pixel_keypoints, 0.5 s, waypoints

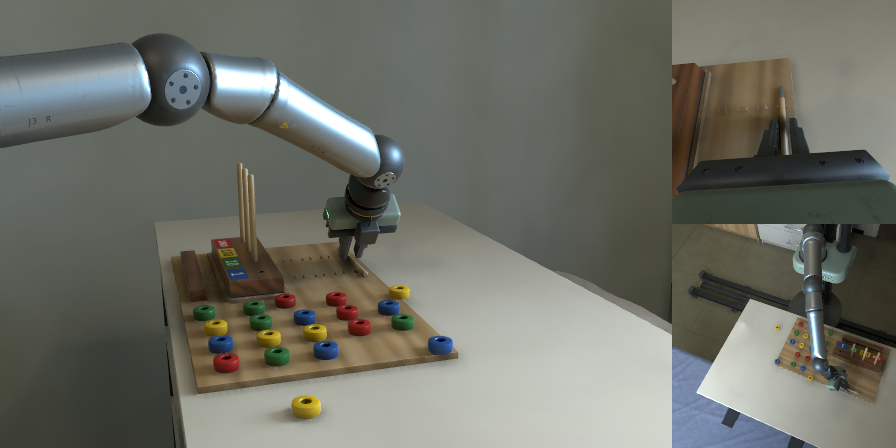R 25 44 1232, -16 60 78, 96 -8 25, 16. Base. Camera 371, -2 -97 -24

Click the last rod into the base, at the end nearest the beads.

R526479501503545501523542501 B500500500
